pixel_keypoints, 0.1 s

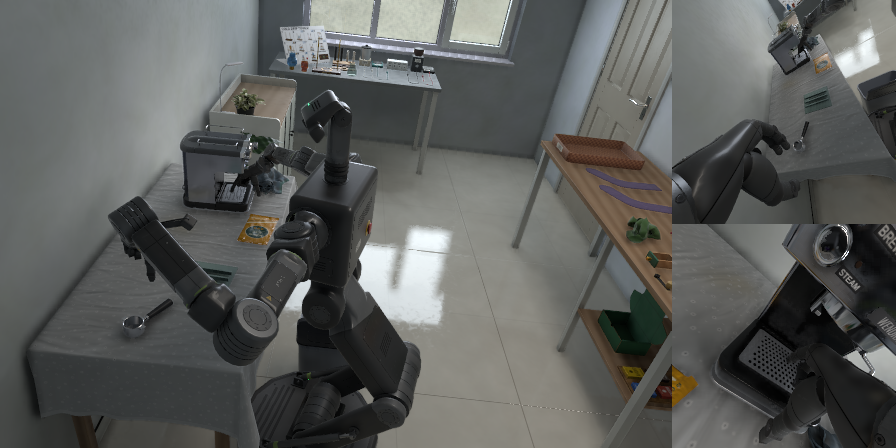R -393 -138 2206, -18 84 52, -98 -15 -10, 71, tips 15 -12 123, 16 105 124, 6 43 74, -10 40 66, -21 39 59. L -420 100 1161, -10 84 53, 29 53 -80, 45, tips 15 -17 124, 24 -76 125, 6 -77 126, -10 -40 66, -21 -39 60. Base. Camera 1887, 10 -84 -53

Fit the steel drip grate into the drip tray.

R411415500418453500401450501t500500500i501491502m500501499r500500500l500500500 L311497500316577498316550502t500501500r500500500l500500500 B500500500
